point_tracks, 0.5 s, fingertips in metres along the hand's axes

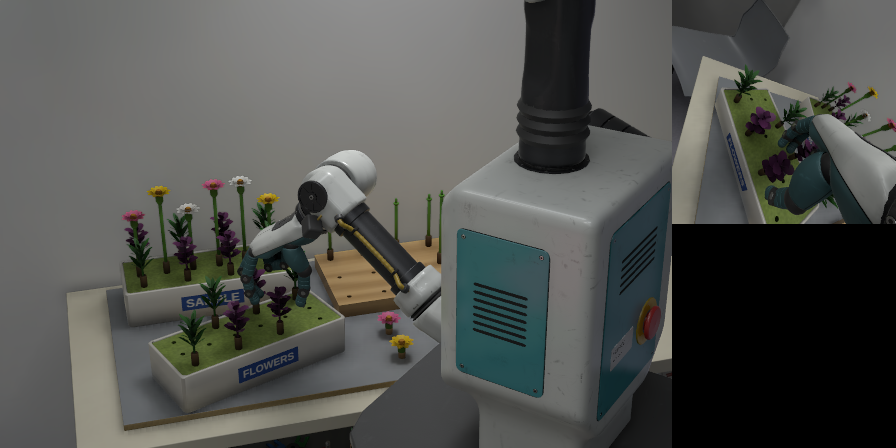R -86 107 1660, 3 89 46, -96 -10 26, 52, tips 15 12 124, 24 80 125, 6 80 125, -10 41 60, -21 40 55. Base. Camera 989, -2 -89 -46
0: (272.7, 223.1, 1.605)
1: (300.2, 298.0, 1.651)
2: (253.9, 292.2, 1.669)
3 thumb: (0.015, 0.012, 0.124)
4 index: (0.024, 0.080, 0.125)
5 middle: (0.006, 0.080, 0.125)
6 ring: (-0.010, 0.041, 0.060)
7 little: (-0.021, 0.040, 0.055)
base: (0.000, 0.000, 0.000)

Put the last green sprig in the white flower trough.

0: (275.4, 202.2, 1.594)
1: (306.1, 278.4, 1.639)
2: (253.2, 272.5, 1.659)
3 thumb: (0.015, 0.008, 0.124)
4 index: (0.024, 0.085, 0.125)
5 middle: (0.006, 0.086, 0.126)
6 ring: (-0.010, 0.041, 0.064)
7 little: (-0.021, 0.040, 0.058)
